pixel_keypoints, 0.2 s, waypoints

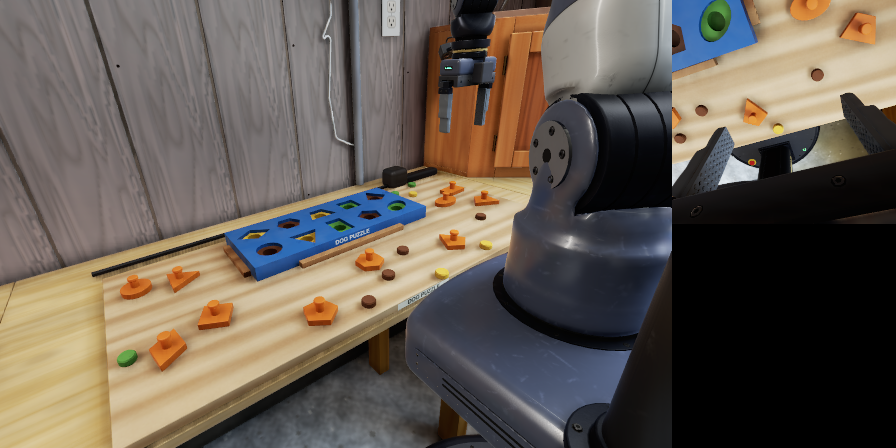R 263 -210 713, 6 90 43, 84 -28 47, 98. Base. Camera 372, -6 -90 -42

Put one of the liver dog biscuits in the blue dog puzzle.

R647272519627369532651361505 B500500500
